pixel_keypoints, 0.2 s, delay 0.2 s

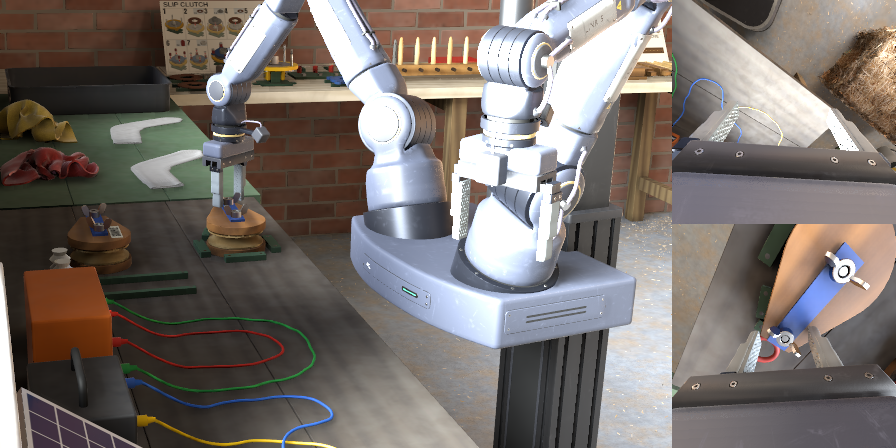R -218 -54 2276, -3 96 28, -54 22 -81, 58. L 202 18 1372, -3 96 29, 76 21 -61, 110. Base. Camera 695, 3 -96 -29

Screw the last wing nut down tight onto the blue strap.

R393366499403447498381458500 L670378500709539500619504500 B500500500
